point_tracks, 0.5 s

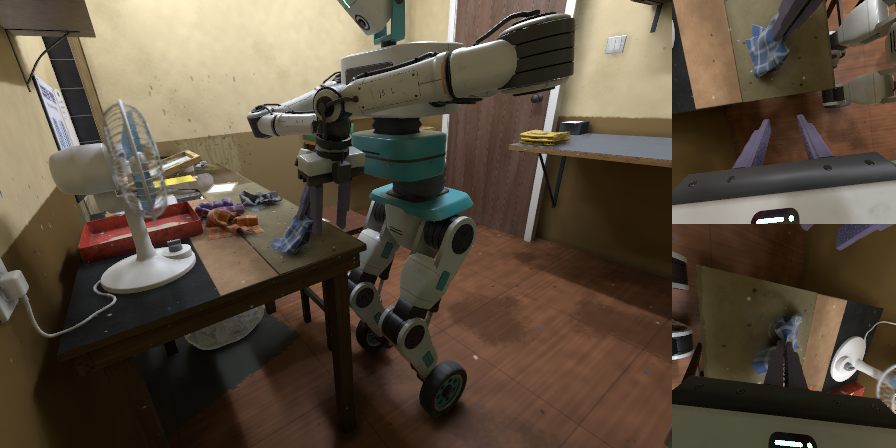R -90 -23 863, -36 93 11, -77 -23 -60, 3. L -15 4 705, -5 84 53, 84 -25 47, 50. Base. Camera 1134, -6 -92 -38
0: (317.2, 172.8, 0.850)
1: (305.3, 215.7, 0.870)
2: (298.1, 213.6, 0.856)
10: (330.6, 174.5, 0.641)
11: (341.7, 220.7, 0.722)
12: (314.5, 228.9, 0.689)
base: (0.000, 0.000, 0.000)

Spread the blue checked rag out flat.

0: (330.4, 182.9, 0.883)
1: (317.7, 224.0, 0.900)
2: (310.9, 221.8, 0.886)
10: (330.6, 174.5, 0.641)
11: (341.7, 220.7, 0.722)
12: (314.5, 228.8, 0.689)
